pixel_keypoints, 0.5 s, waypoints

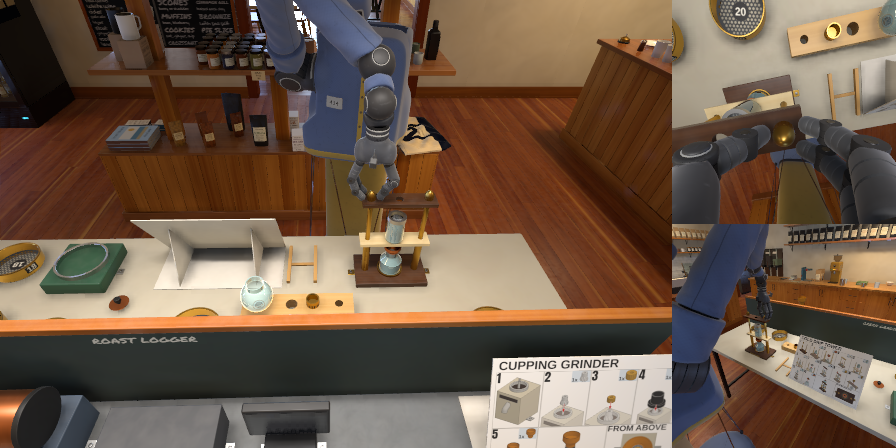R 102 -91 1058, -1 76 65, -97 -16 16, 30, tips 0 -27 176, 15 25 178, -15 25 178. Base. Camera 1763, 1 -76 -65

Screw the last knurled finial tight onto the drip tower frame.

R538397500541453500528450500t500502500i500491500m500490500 B500500500
